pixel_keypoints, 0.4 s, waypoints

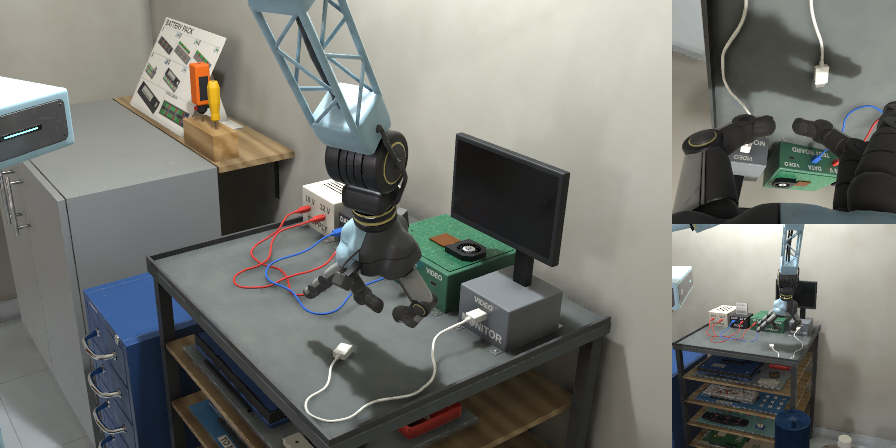R 79 132 1163, 14 79 60, -78 -28 55, 20, tips 0 -23 158, 30 125 157, 0 21 160, -30 123 158. Base. Camera 676, 0 -91 -41

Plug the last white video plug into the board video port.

R494560487513658490486646486t500499500i500500500m500501500r500502498 B500500500
